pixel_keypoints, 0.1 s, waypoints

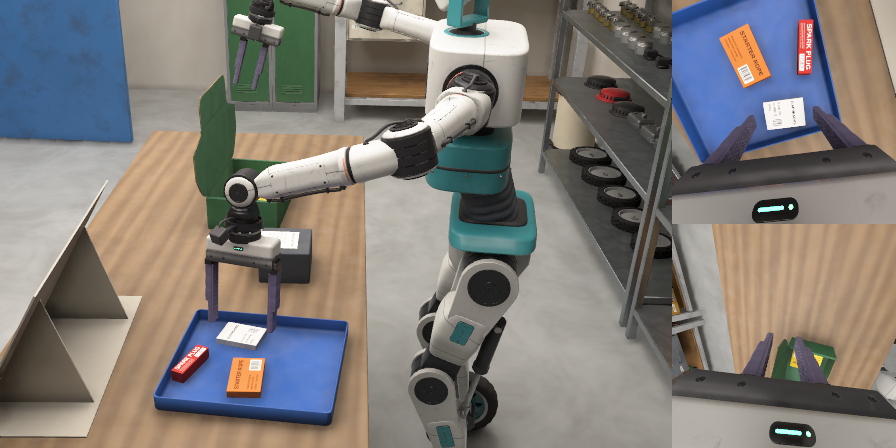R -244 -383 2094, -27 89 37, 96 29 1, 40. L -177 180 1462, -6 94 32, -96 -14 23, 106. Base. Camera 868, 2 -89 -45

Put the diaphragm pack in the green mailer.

R419222500 L407564505377643505435659505 B500500500
